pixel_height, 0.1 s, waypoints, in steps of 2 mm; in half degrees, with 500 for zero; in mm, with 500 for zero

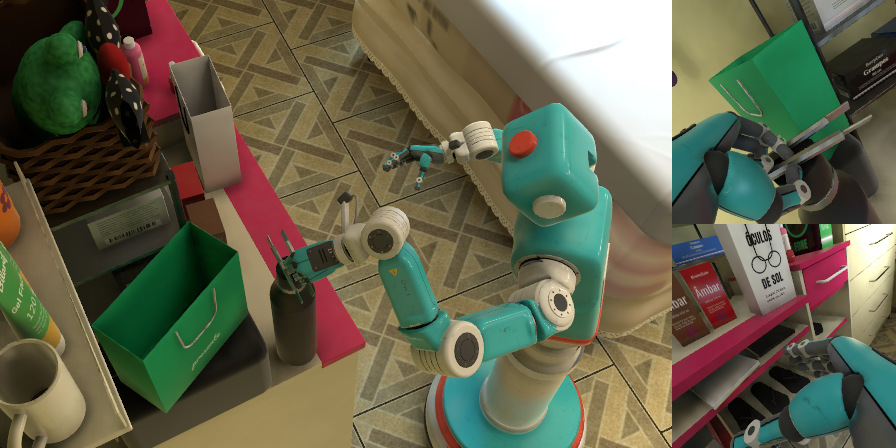R 143 1284 946, -60 36 -71, -75 3 66, 63, tips 10 -8 81, 14 69 82, 3 70 83, -8 70 80, -19 69 68. L -47 1056 615, -39 89 25, 85 25 46, 1, tips 11 -21 71, 12 -35 73, 4 -29 45, -6 -27 39, -14 -27 36. Camera 2095, 1 84 54, 100 -1 0

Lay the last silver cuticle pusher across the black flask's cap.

R401175405500500500500 L294265518501500500499t500497499i500502499m500500500r500500501l500500500
